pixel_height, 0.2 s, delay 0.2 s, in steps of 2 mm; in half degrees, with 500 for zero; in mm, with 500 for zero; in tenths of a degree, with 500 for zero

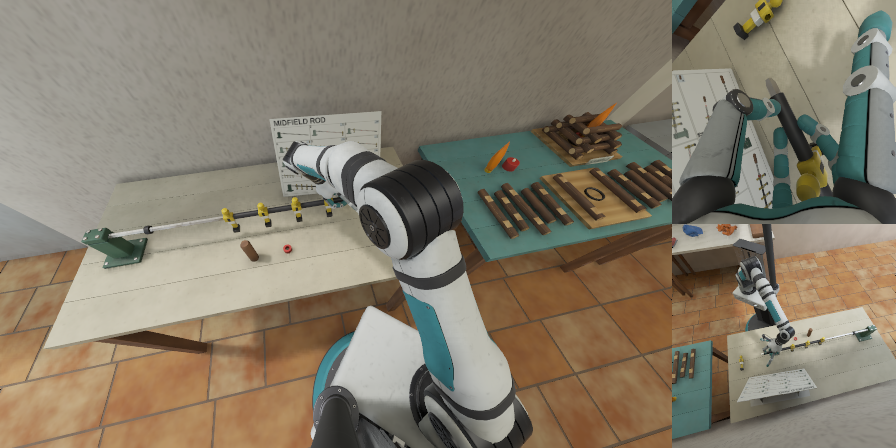R 38 615 520, 54 82 17, -80 57 -20, 27, tips 0 -20 145, 102 -33 139, 17 16 145, -16 14 145, -96 -31 141. Base. Camera 1563, 0 84 55, 100 0 0

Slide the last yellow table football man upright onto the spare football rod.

R345195474500500500526t500486502i510497492m504512501r496514502l483495488 B500500500
